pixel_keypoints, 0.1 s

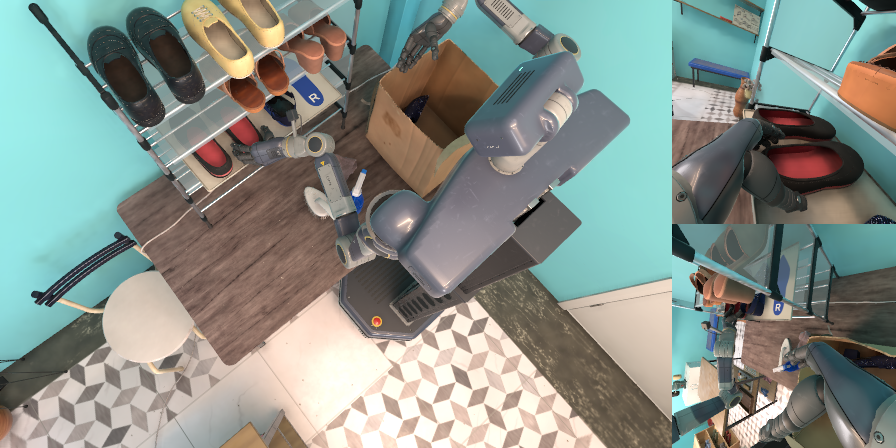R 225 -455 1175, -24 96 -12, -68 -8 73, 96, tips 15 -13 123, 21 104 125, 4 106 126, -13 107 122, -28 105 102. L -256 -254 1246, -59 -46 66, 76 -59 27, 90, tips 15 6 124, 21 -99 126, 4 -99 125, -12 -99 122, -27 -97 106. Base. Camera 1467, 5 -30 -95

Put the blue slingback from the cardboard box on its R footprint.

R588197500t500500501i500501500m500500500r500499500l500500500 L438401492432365491404392493t500500500i500499500m500500500l500498499 B500500500
